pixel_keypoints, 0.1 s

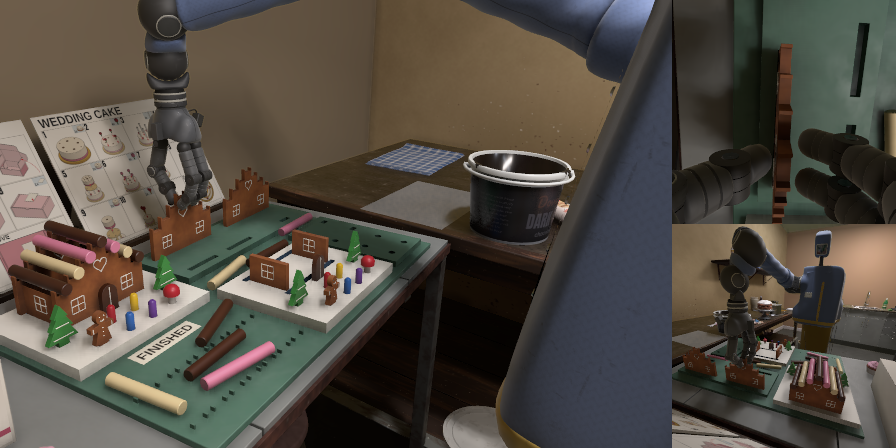R -311 -55 1149, 0 94 34, 88 16 -45, 17, tips 0 -20 176, 15 19 178, -15 19 177. Camera 503, 4 -93 -36

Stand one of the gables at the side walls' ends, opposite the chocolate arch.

R339380504339467503350469506t500503500i500498500m500498500
